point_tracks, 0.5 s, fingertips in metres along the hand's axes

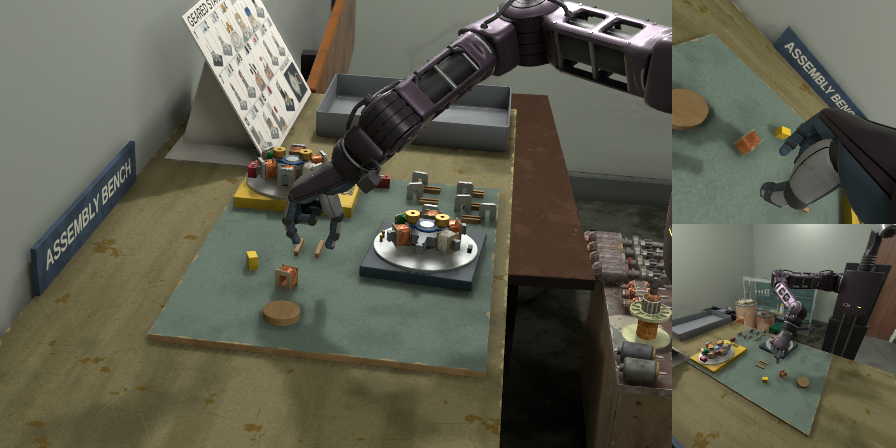R -31 20 1504, -1 87 49, -97 -13 21, 20, tips 13 16 105, 13 63 105, 5 36 62, -8 34 56, -18 33 50. Base. Camera 734, 3 -90 -43
0: (311.8, 157.5, 1.445)
1: (326.5, 239.8, 1.500)
2: (297.5, 235.9, 1.509)
3 thumb: (0.013, 0.016, 0.105)
4 index: (0.013, 0.063, 0.105)
5 middle: (0.005, 0.036, 0.062)
6 ring: (-0.008, 0.034, 0.056)
7 little: (-0.018, 0.033, 0.050)
base: (0.000, 0.000, 0.000)

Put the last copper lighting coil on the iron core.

0: (280.7, 177.5, 1.424)
1: (301.3, 257.4, 1.484)
2: (275.0, 250.2, 1.500)
6 ring: (-0.008, 0.034, 0.055)
7 little: (-0.017, 0.033, 0.050)
